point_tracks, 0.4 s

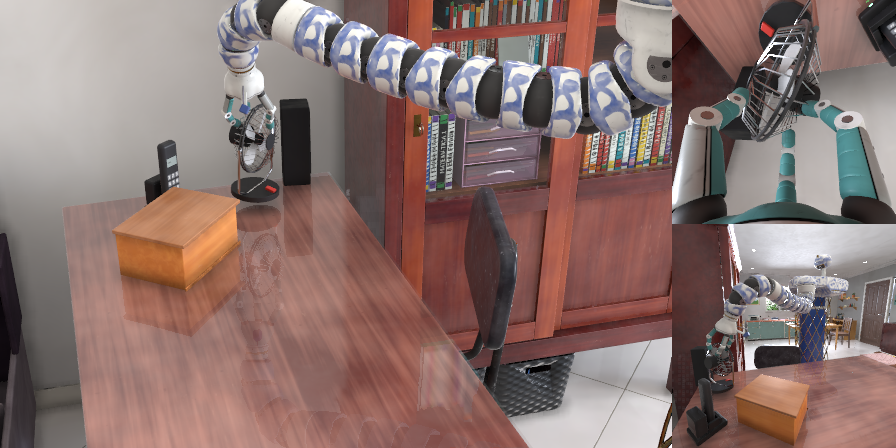R -197 -246 2139, 3 59 81, -90 -33 28, 59, tips 0 -51 152, 24 19 149, -22 20 149. Camera 986, -1 -89 -46
0: (242.3, 76.9, 2.042)
1: (263.5, 119.8, 2.128)
2: (233.2, 109.7, 2.149)
3: (0.000, -0.051, 0.152)
4: (0.024, 0.019, 0.149)
5: (-0.022, 0.020, 0.149)

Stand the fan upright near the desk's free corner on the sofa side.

0: (241.2, 62.5, 2.026)
1: (259.9, 105.3, 2.114)
2: (235.0, 97.1, 2.132)
3: (0.000, -0.030, 0.150)
4: (0.021, 0.009, 0.147)
5: (-0.021, 0.007, 0.147)
